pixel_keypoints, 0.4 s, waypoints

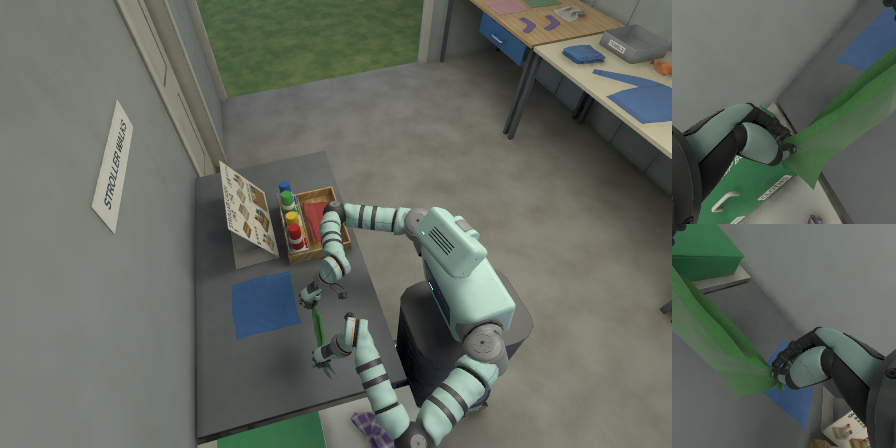R -81 272 1267, 5 64 77, -97 22 -12, 0, tips 14 35 104, 19 46 105, 4 45 104. L -33 417 1144, 6 64 77, 97 -22 11, 0, tips 13 -36 103, 18 -46 105, 4 -46 104. Base. Camera 1356, -7 -64 -77

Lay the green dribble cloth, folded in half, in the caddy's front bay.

R483585500490612500484614500t501517493i498489496m499497499 L499673500504695500498698500t502485493i499512495m499503498 B500500500
